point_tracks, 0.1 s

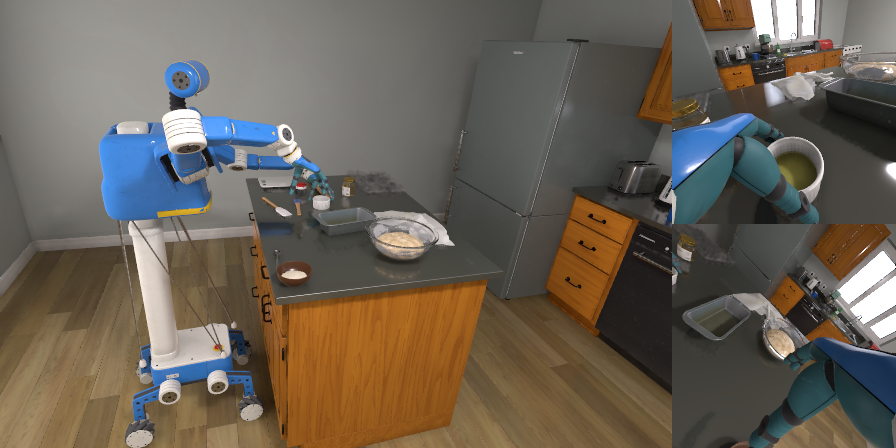R -101 -117 1389, -6 91 42, 94 -8 32, 96, tips 15 -12 123, 21 106 124, 4 106 125. L -78 -129 2032, 2 98 -17, -99 0 -14, 96, tips 15 12 123, 21 -106 124, 4 -106 125. Base. Camera 780, 6 -91 -42
0: (307.7, 156.8, 1.339)
1: (290.6, 190.9, 1.370)
2: (322.2, 189.0, 1.407)
3: (0.015, -0.012, 0.123)
4: (0.021, 0.106, 0.124)
5: (0.004, 0.106, 0.125)
10: (319.6, 175.7, 2.053)
11: (308.8, 197.9, 2.024)
12: (331.1, 198.2, 2.040)
13: (0.015, 0.012, 0.123)
14: (0.021, -0.106, 0.124)
15: (0.004, -0.106, 0.125)
base: (0.000, 0.000, 0.000)

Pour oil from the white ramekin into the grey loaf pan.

0: (307.6, 156.8, 1.338)
1: (290.6, 190.9, 1.370)
2: (322.2, 189.0, 1.407)
10: (319.7, 176.4, 2.051)
11: (308.9, 198.6, 2.022)
12: (331.2, 198.8, 2.038)
